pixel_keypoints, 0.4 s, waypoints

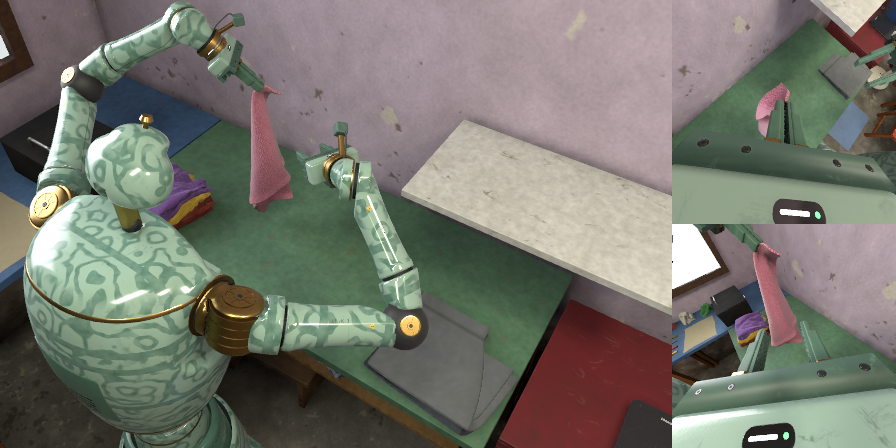R -52 -157 1344, -44 -36 83, 89 -33 32, 45. L -183 -326 1426, 68 52 51, -4 72 -69, 3. Base. Camera 1296, 0 -69 -72

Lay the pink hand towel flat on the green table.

R499406496459391493486376494 L380238502417296498419291495 B500499500
